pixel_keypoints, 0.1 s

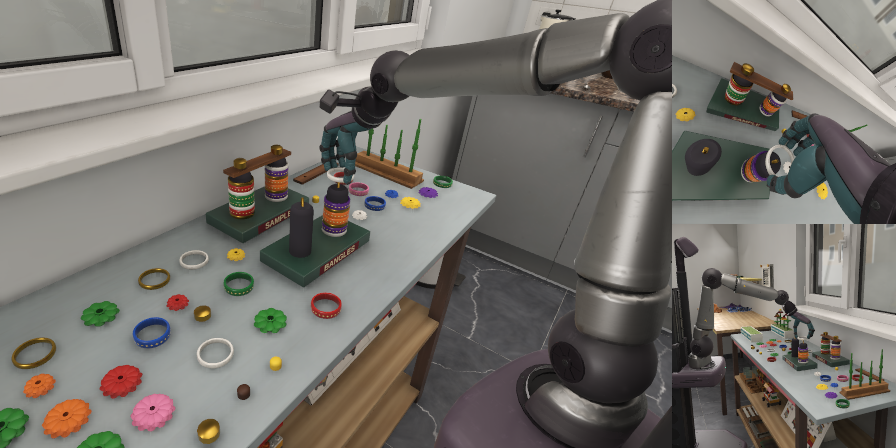R 3 -108 857, -8 85 53, -53 -48 70, 49, tips 15 12 125, 21 75 126, 4 77 125, -12 70 122, -28 72 109. Base. Camera 536, 8 -85 -53

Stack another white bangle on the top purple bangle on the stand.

R506329500508426506494410494t500504500i500499500m500497499r500500500l500501500 B500500500
